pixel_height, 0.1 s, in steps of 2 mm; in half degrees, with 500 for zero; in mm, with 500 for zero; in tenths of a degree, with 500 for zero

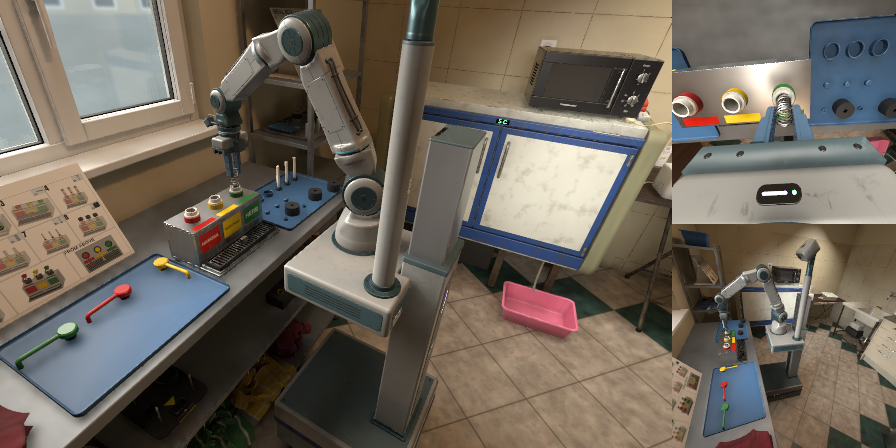R -307 469 1062, 0 100 0, 46 0 89, 23. Base. Camera 1483, 2 52 85, 100 -5 0

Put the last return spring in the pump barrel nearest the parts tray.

R233175498500500500477 B500500500
